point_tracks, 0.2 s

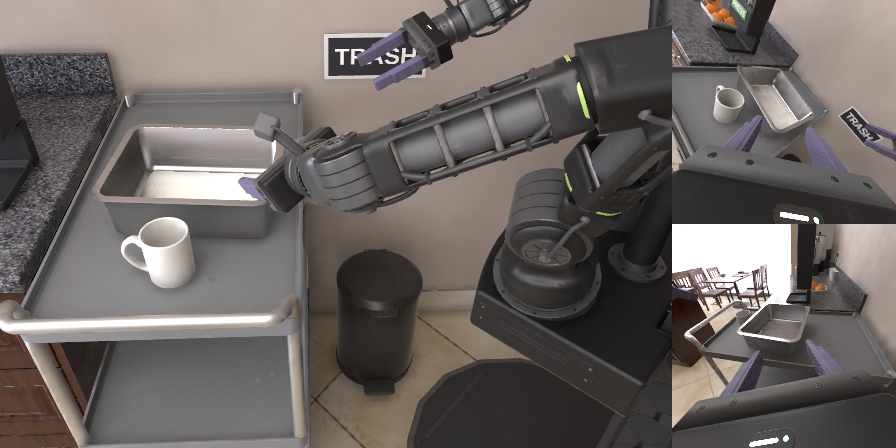R 70 -296 1135, -88 47 5, -34 -71 61, 73. L -94 -81 838, -43 -11 90, 71 -66 26, 73. Camera 1573, 0 -77 -64
0: (426.7, 38.9, 1.129)
1: (380.7, 82.8, 1.106)
2: (362.2, 56.2, 1.163)
10: (300.5, 168.0, 0.730)
11: (292.4, 145.3, 0.849)
12: (244.4, 186.8, 0.826)

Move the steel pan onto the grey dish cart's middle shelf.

0: (399.7, 42.9, 1.128)
1: (351.5, 86.6, 1.114)
2: (338.4, 63.0, 1.172)
10: (287.5, 162.2, 0.749)
11: (273.4, 146.6, 0.868)
12: (233.7, 188.1, 0.841)
